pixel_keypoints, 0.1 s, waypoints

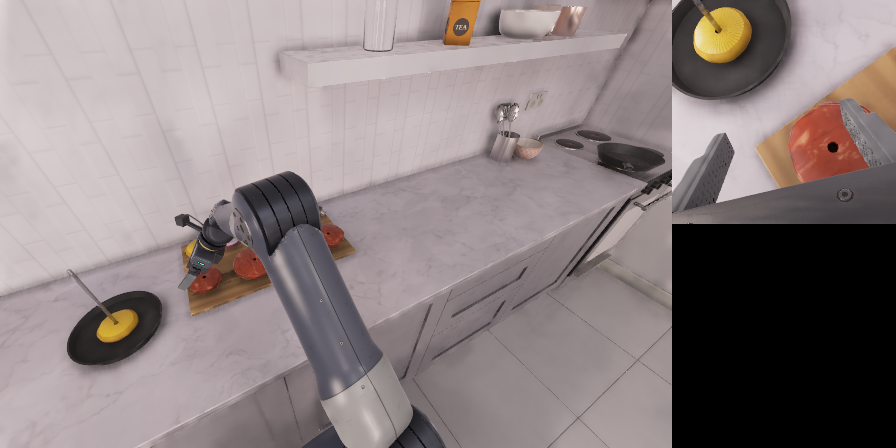R -397 128 755, -64 64 42, -12 -63 77, 88. Base. Camera 701, 0 -77 -63

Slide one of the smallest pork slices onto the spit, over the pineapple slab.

R396513530372576531380534528 B500501500
